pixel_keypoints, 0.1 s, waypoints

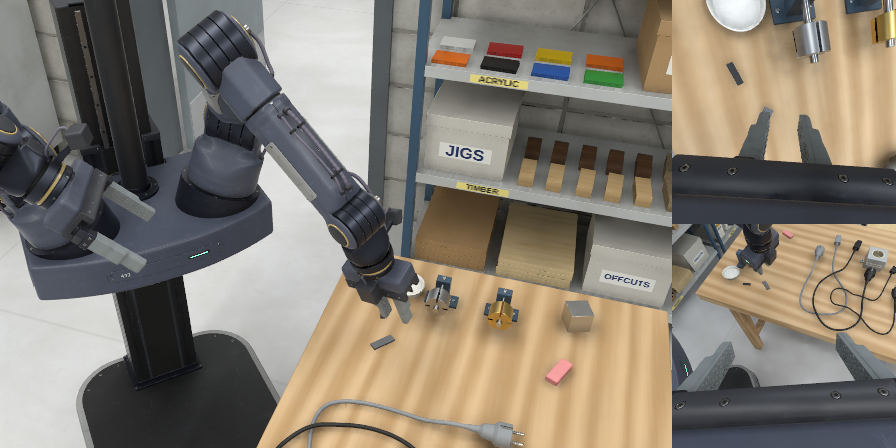R -269 16 977, 73 51 45, 11 56 -82, 110. L 100 148 1196, 32 69 65, 80 17 -58, 30. Camera 904, 0 -80 -60

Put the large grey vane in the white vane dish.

R226446501310477501299558501 L533577507563652509541633511
